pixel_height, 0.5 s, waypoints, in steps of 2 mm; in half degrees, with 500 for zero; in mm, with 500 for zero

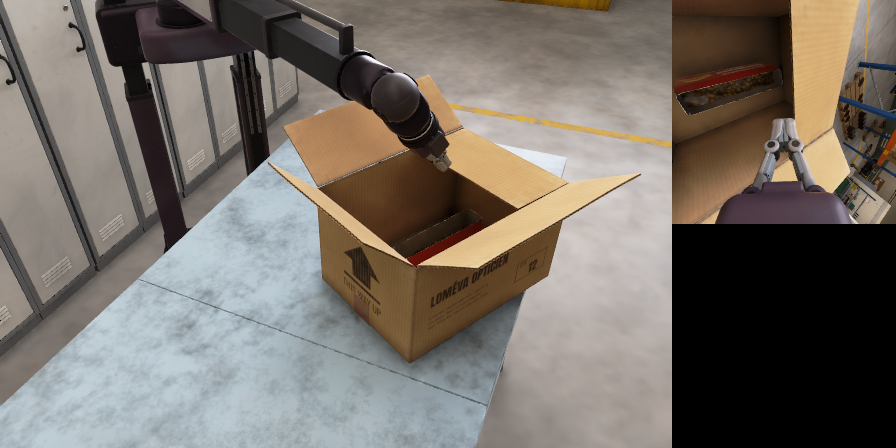R 172 549 872, 49 81 32, 68 -58 45, 0. Camera 1687, -2 61 79, 100 3 0

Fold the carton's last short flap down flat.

R355162606525531449501
